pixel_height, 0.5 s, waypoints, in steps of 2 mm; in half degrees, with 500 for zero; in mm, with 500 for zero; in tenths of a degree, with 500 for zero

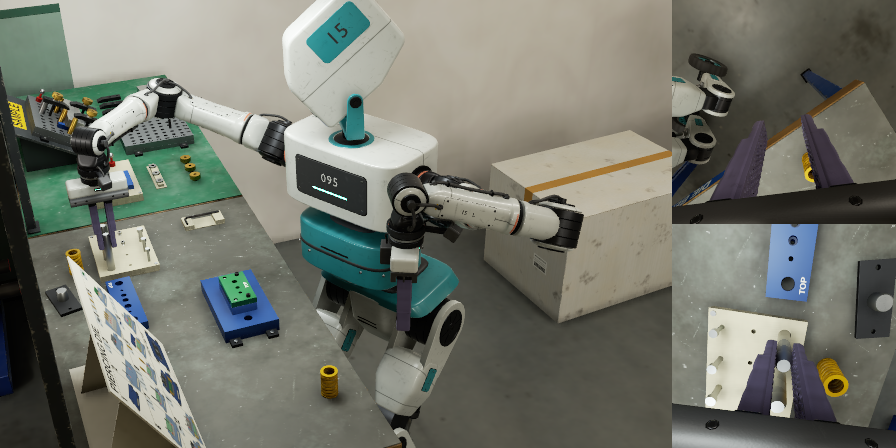R -553 1051 1725, 0 100 1, -93 0 -37, 17. L 109 975 1318, 0 100 -1, -11 -1 -99, 39. Base. Camera 1994, -1 51 86, 100 2 0

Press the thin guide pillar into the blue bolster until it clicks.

R113227495500493500483 L403315509 B500500500
